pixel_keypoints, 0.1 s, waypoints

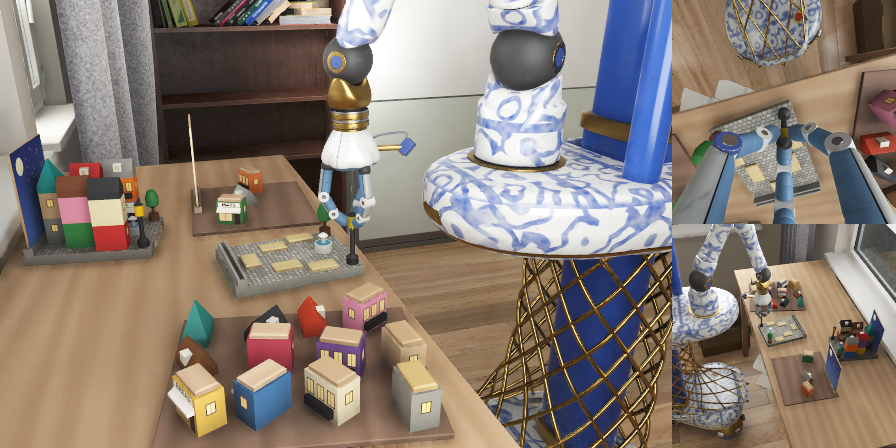R 27 -11 961, 4 93 37, -48 34 -81, 11, tips 0 -13 146, 12 7 146, -12 7 146. Base. Camera 447, -1 -93 -37

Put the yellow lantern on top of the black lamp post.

R514388503519490498513497507t500503499i494498497m506498497 B500500500
